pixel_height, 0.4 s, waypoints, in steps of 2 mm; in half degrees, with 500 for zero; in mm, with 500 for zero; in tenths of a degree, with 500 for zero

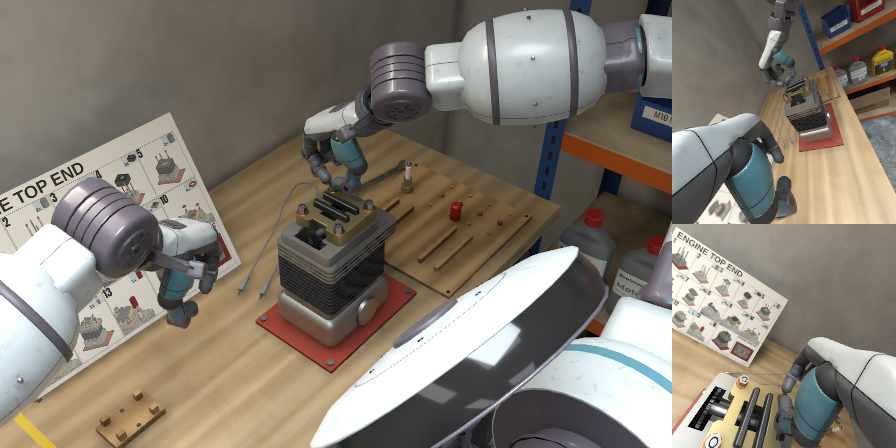R -15 737 971, 0 100 0, -67 0 75, 0, tips 24 43 134, 27 70 136, 9 55 79. L -196 739 716, 0 100 0, -27 0 -96, 12, tips 24 -35 134, 26 -81 136, 9 -54 93. Base. Camera 1786, -1 65 76, 100 1 0

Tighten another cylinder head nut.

R335183524500512500500t503519489i504482488m500500500 L197300523500500500500t500501500i500500500m500500500 B500500500
